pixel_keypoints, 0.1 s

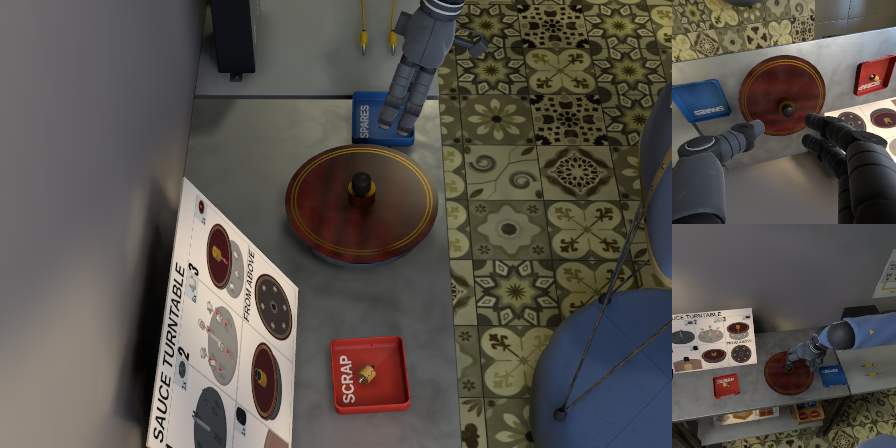R 97 -177 1705, -28 72 64, -20 60 -77, 50, tips 0 -37 177, 15 36 178, -15 36 178. Base. Camera 1422, -1 -64 -77

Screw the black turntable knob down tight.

done
